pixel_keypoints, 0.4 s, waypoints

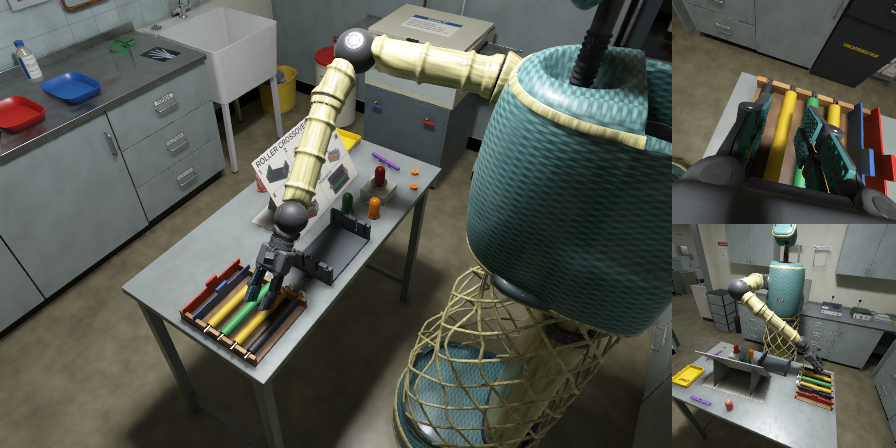R -200 197 1210, -37 93 8, -84 -37 40, 39. Base. Camera 1105, 0 -72 -70

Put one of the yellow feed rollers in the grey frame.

R439566534430634534414619533 B500500500
